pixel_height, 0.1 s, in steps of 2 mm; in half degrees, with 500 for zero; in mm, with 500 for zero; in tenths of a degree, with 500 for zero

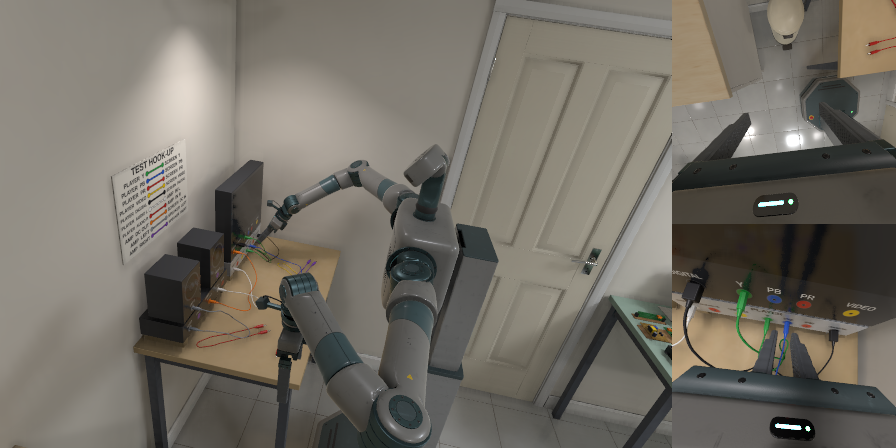R -236 1017 1706, -55 83 7, 13 0 99, 24. L -9 803 717, 0 100 0, 16 0 99, 128. Base. Camera 1918, 6 46 89, 99 -13 0

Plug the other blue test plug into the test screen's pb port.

R269237468500479500500 L289374558 B500500500
